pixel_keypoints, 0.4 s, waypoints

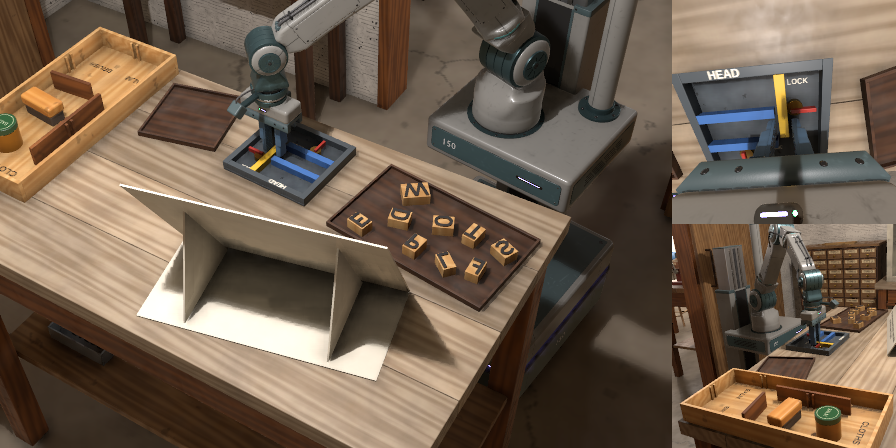R -120 -151 1832, 2 70 71, -82 -39 41, 22. Camera 1224, -2 -70 -71

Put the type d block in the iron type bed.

R434306497447386497428373498
